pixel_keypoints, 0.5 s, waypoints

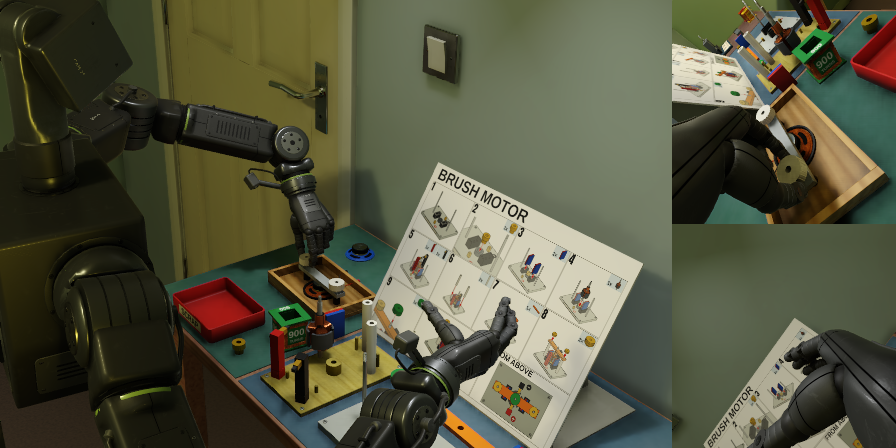R 165 105 1197, -2 -59 81, 100 -1 1, 81, tips 13 -10 103, 18 89 104, 3 90 105, -11 90 102, -24 88 86. L -52 60 1713, -1 89 45, -50 -39 77, 13, tips 13 -21 104, 13 -57 106, 6 -36 62, -8 -34 56, -18 -33 50. Base. Camera 884, 0 -89 -45

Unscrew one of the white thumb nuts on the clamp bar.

R642724500589623500668621500 L470461500465548495475551507t501482495i503522493m500500496r500500497l501500497 B500500500
